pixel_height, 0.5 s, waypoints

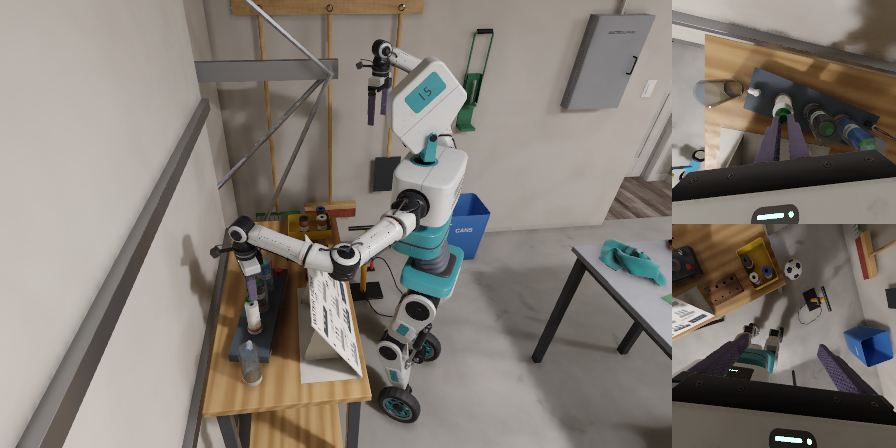R 173 564 1575, 0 100 0, 45 0 89, 128. L -263 910 906, 0 100 0, -45 0 90, 13. Base. Camera 1105, 0 57 82, 100 -1 0

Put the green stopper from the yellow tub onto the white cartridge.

L252297183500500500487 B500500500
